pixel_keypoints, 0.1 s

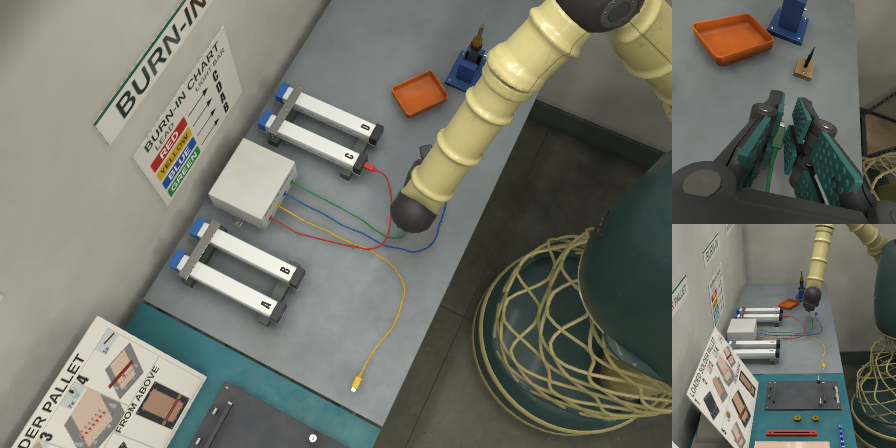R 220 -138 1363, 33 -49 81, 92 37 -16, 12. Camera 1307, -2 -35 -94

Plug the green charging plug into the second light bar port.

R585460481586416483595419485
